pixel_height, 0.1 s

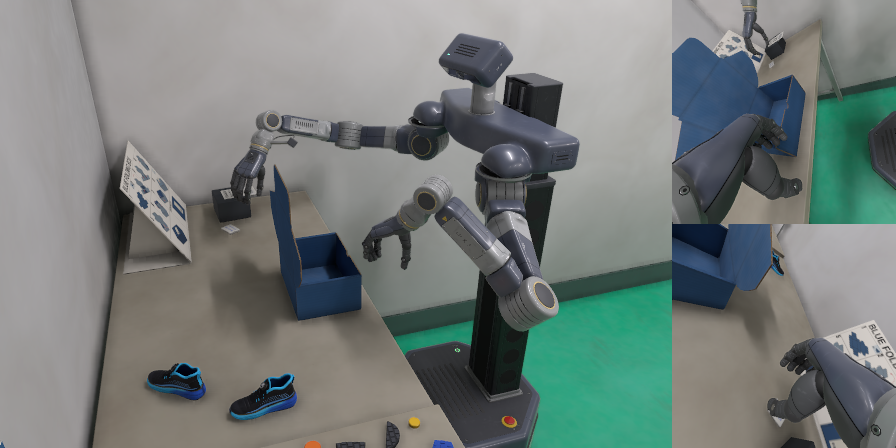R -272 693 1544, -9 100 1, -42 -3 -91, 53, tips 15 13 124, 21 81 126, 4 81 125, -12 83 121, -27 84 109. L 117 684 1141, 0 100 0, 77 0 -64, 63, tips 15 -8 125, 21 -86 126, 4 -85 125, -12 -86 122, -27 -88 109. Base. Camera 816, -1 46 89, 100 2 0

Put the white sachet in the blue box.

R242201097499518497501t500499500i500500500m500500500r500500500l499501501 L389258132t500499500i500500500m500500500r500500500l500501501 B500500500
